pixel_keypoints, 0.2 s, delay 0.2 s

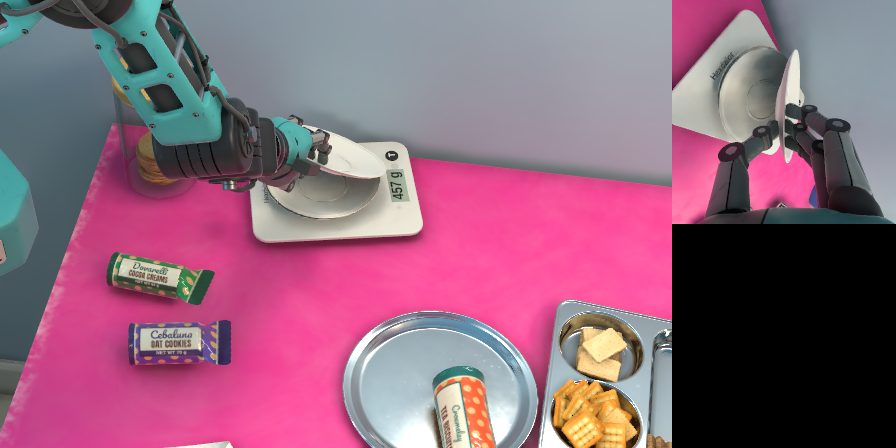R -36 -83 1386, 35 0 94, 39 -91 -15, 0, tips 0 -10 121, 19 7 121, 0 2 124, -19 4 120. Camera 1090, 5 -67 -74

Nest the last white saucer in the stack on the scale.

R430414513461444512468422513t500508497i500500500m500486492r500499500
